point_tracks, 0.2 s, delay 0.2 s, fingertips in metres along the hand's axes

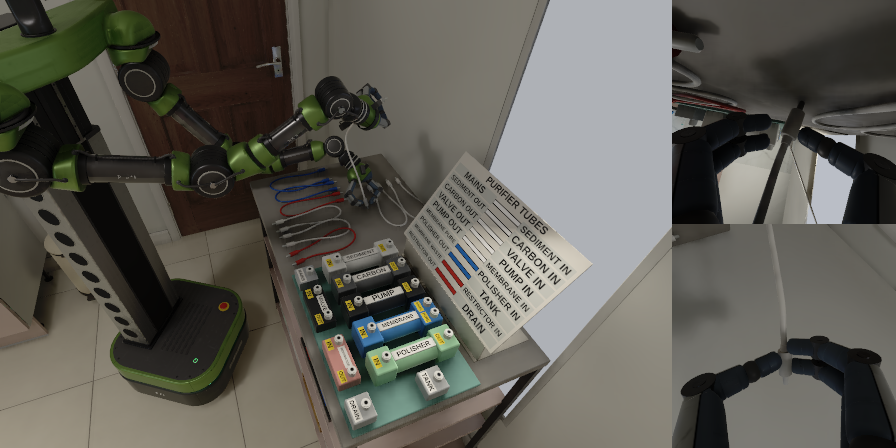R 121 -342 1080, 38 -47 80, -59 -79 -18, 5, tips 0 -11 126, 12 11 131, -12 12 131. L 105 -66 1325, 19 96 -19, 94 -13 31, 26, tips 0 22 129, 12 -21 130, -12 -21 131. Base. Camera 1757, 1 -72 -70
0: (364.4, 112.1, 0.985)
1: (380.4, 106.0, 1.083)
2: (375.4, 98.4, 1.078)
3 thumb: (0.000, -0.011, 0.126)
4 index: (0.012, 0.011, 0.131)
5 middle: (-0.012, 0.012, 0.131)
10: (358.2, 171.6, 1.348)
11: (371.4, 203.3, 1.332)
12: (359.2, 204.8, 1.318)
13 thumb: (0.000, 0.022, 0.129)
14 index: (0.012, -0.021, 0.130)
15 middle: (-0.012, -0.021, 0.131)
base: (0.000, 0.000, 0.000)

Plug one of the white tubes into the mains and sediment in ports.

0: (364.4, 112.1, 0.984)
1: (379.9, 105.2, 1.082)
2: (375.9, 99.2, 1.079)
3 thumb: (0.000, -0.001, 0.121)
4 index: (0.012, 0.000, 0.125)
5 middle: (-0.012, 0.000, 0.124)
10: (357.7, 168.9, 1.350)
11: (371.0, 200.7, 1.341)
12: (358.8, 202.5, 1.328)
